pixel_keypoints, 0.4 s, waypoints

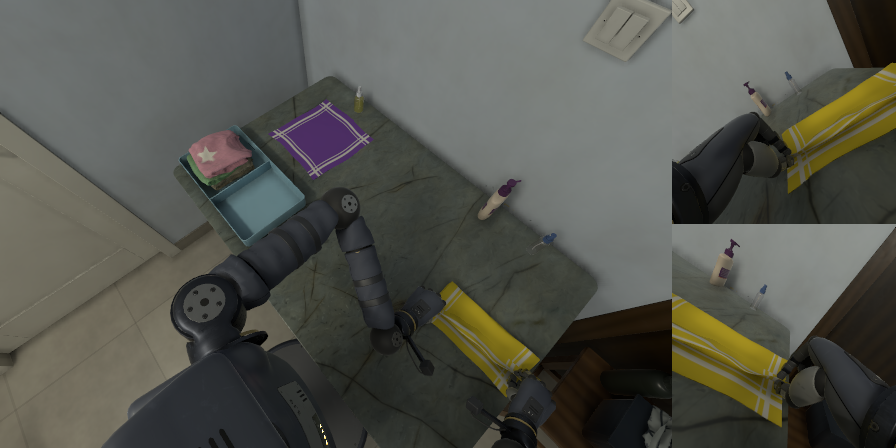R 450 379 751, 29 5 96, 66 -74 -16, 0, tips 16 38 123, 17 52 124, 6 45 63, -10 43 56, -22 41 51. L 273 227 829, 42 19 89, -66 73 16, 0, tips 15 -39 125, 16 -53 126, 6 -45 63, -10 -42 56, -22 -41 51. Base. Camera 876, -2 -44 -90

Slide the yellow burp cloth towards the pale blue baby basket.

R694761497673733500684717496t499483502i498521502m500499507r500497505l500498507 L591625498593628499602614496t500517499i499481499m500500509r500502507l500502506 B500500499
